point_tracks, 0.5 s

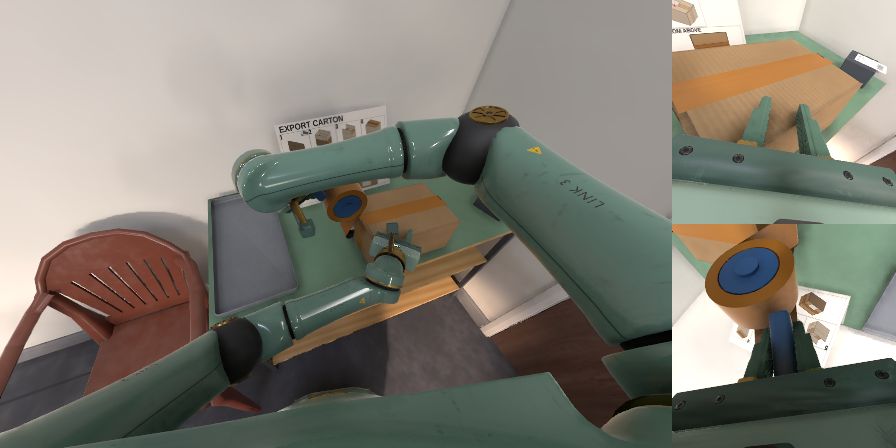R -45 -79 524, 28 -8 96, -77 57 27, 22. L 182 21 617, 42 -47 78, 90 34 -28, 30. Base. Head -7 50. Camera 633, 0 -64 -77
0: (291.8, 185.1, 0.409)
1: (322.4, 183.8, 0.518)
2: (308.9, 194.8, 0.529)
10: (391.3, 255.9, 0.523)
11: (410.0, 233.7, 0.610)
12: (392.3, 227.4, 0.624)
base: (0.000, 0.000, 0.000)
head: (-0.121, 0.872)

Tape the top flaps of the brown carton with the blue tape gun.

0: (297.2, 136.1, 0.345)
1: (322.7, 153.4, 0.460)
2: (314.8, 159.1, 0.464)
10: (391.3, 258.7, 0.483)
11: (415.0, 236.3, 0.567)
12: (388.5, 226.7, 0.587)
head: (-0.118, 0.872)
